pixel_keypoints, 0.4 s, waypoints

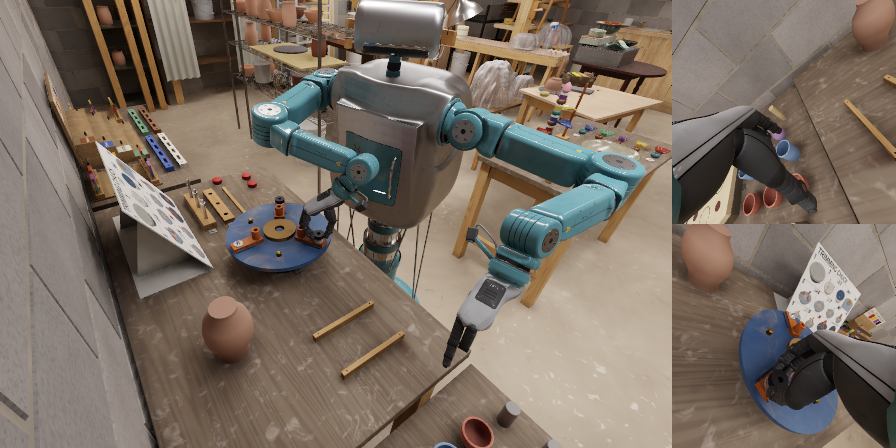R -47 26 921, -3 79 61, -100 -6 3, 22, tips 16 28 124, 24 64 126, 7 65 125. L 228 208 615, -4 79 61, 65 -44 61, 72, tips 15 12 123, 16 -106 124, 6 -44 74. Base. Camera 706, 3 -79 -61

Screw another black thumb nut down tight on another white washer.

R482456498488512499477512497t500501500i500500499m500500500 L644605500634647497614694503t500499501i500501500m500500501
